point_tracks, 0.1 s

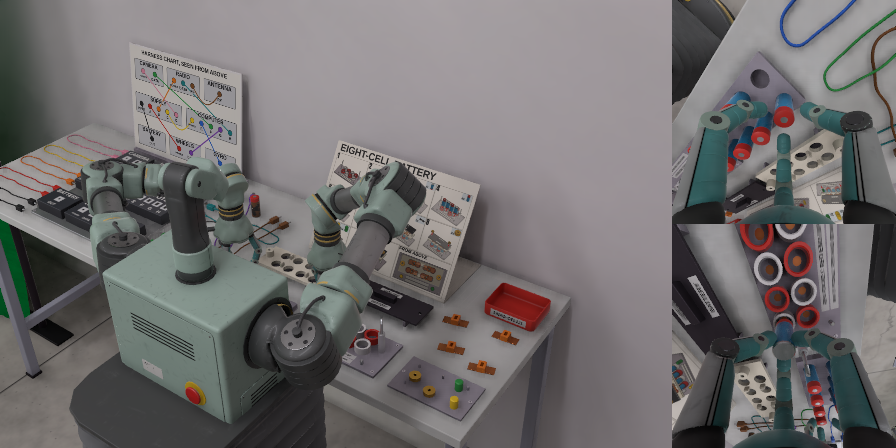R -15 160 1897, 3 84 54, -99 11 -11, 20, tips 0 -18 146, 16 9 146, -15 9 146. L -244 103 2021, 3 84 54, -63 -41 66, 43, tips 0 30 146, 26 -15 146, -25 -15 147. Base. Camera 1263, -3 -84 -55
0: (327.0, 249.7, 1.831)
1: (337.3, 291.1, 1.899)
2: (320.1, 293.1, 1.895)
3: (0.000, -0.018, 0.146)
4: (0.016, 0.009, 0.146)
5: (-0.015, 0.009, 0.146)
10: (231.8, 224.0, 1.956)
11: (229.5, 259.0, 2.042)
12: (243.6, 270.4, 2.000)
13: (0.000, 0.030, 0.146)
14: (0.026, -0.015, 0.146)
15: (-0.025, -0.015, 0.147)
base: (0.000, 0.000, 0.000)

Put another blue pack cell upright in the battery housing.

0: (326.8, 251.8, 1.835)
1: (334.2, 293.3, 1.902)
2: (323.4, 294.6, 1.899)
3: (0.000, -0.007, 0.141)
4: (0.004, 0.001, 0.139)
5: (-0.001, -0.001, 0.138)
10: (232.8, 229.2, 1.964)
11: (231.4, 264.6, 2.048)
12: (243.6, 274.6, 2.011)
13: (0.000, 0.026, 0.146)
14: (0.022, -0.013, 0.146)
15: (-0.020, -0.012, 0.146)
